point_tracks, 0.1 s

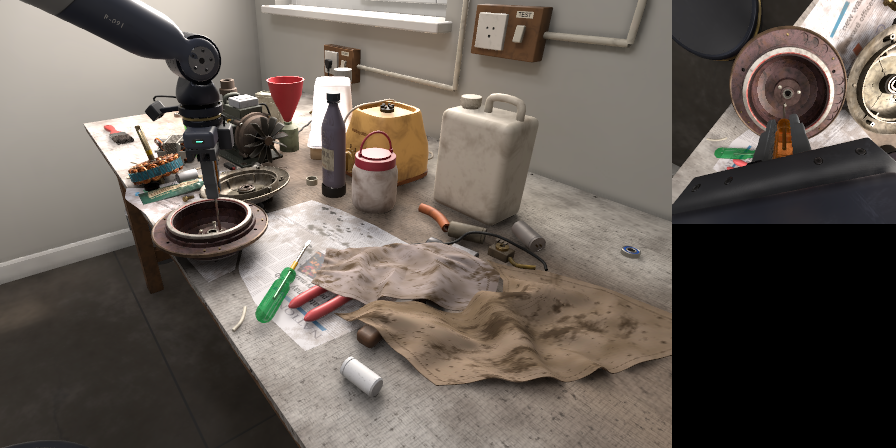R -221 -64 784, 0 87 49, -9 -49 87, 19. Base. Camera 461, 0 -87 -49
0: (202.1, 122.0, 0.725)
1: (210.7, 192.1, 0.767)
2: (214.0, 183.0, 0.801)
base: (0.000, 0.000, 0.000)

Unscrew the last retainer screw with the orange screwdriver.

0: (202.5, 124.1, 0.727)
1: (215.0, 191.2, 0.779)
2: (210.7, 187.4, 0.793)
